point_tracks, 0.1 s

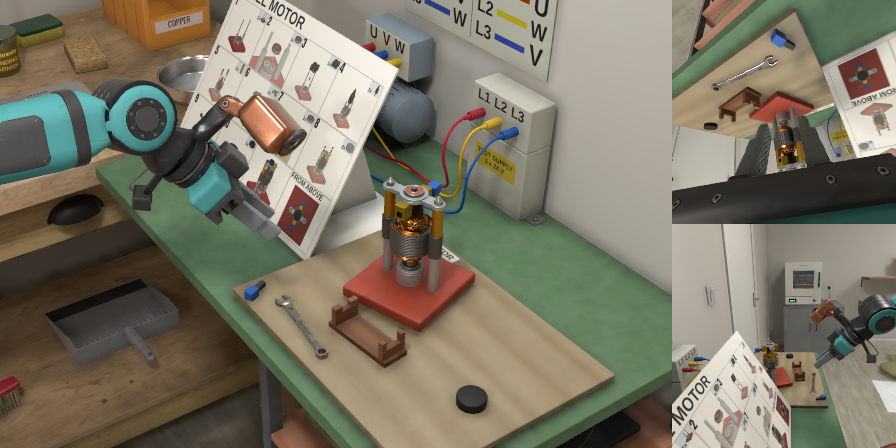R -88 -4 1263, 65 53 54, -23 -54 81, 33. Camera 853, 0 -83 -56
0: (195.9, 166.3, 1.198)
1: (268.7, 231.4, 1.242)
2: (261.2, 208.6, 1.285)

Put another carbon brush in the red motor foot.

0: (187.1, 190.9, 1.195)
1: (263.4, 244.1, 1.253)
2: (247.9, 222.6, 1.293)
